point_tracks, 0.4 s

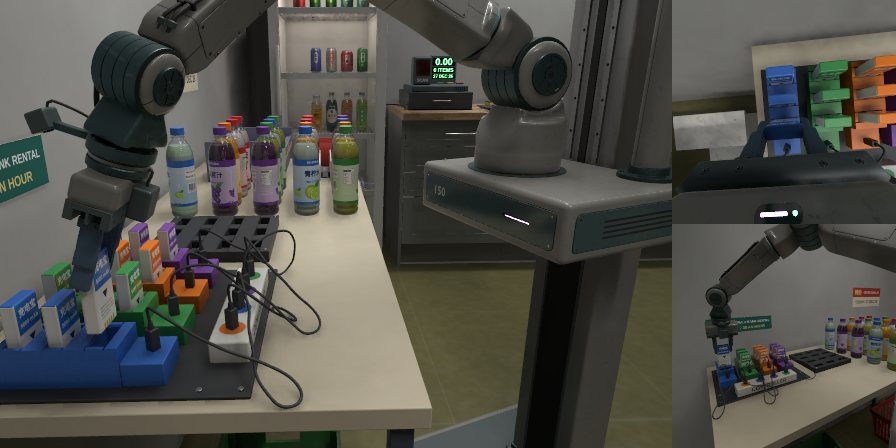R -274 50 569, -34 90 27, -3 -30 95, 45. Base. Camera 357, 0 -95 -30
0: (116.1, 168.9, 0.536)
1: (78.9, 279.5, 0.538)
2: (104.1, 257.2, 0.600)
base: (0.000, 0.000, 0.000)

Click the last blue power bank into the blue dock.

0: (120.6, 202.8, 0.547)
1: (86.1, 309.0, 0.554)
2: (106.6, 287.8, 0.606)
